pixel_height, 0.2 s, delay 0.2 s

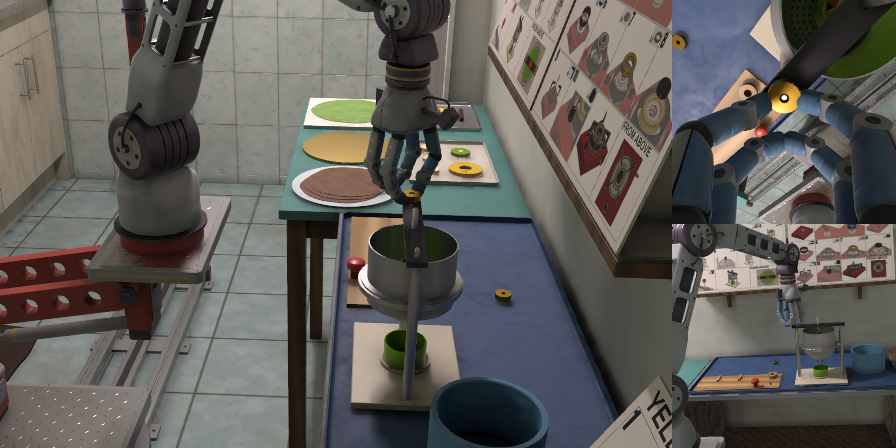R 100 433 1057, -1 100 1, -76 0 -65, 17, tips 17 -16 146, 18 17 146, -18 5 141, -18 -5 141. Camera 675, 1 42 91, 100 -2 0

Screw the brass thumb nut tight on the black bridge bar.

R405186242500542500485t502526486i500463478m500477486r500522486
